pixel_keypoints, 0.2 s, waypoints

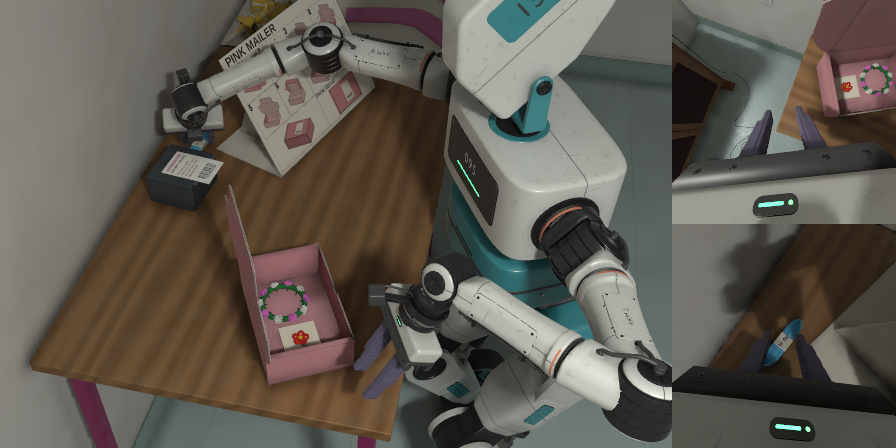R -326 -202 1947, -9 20 98, 99 -9 10, 46. L 51 247 1318, -42 67 62, -26 -74 62, 43. Base. Camera 1247, 0 -71 -70

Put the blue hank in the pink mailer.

R359348500351373500376370500 B500500500
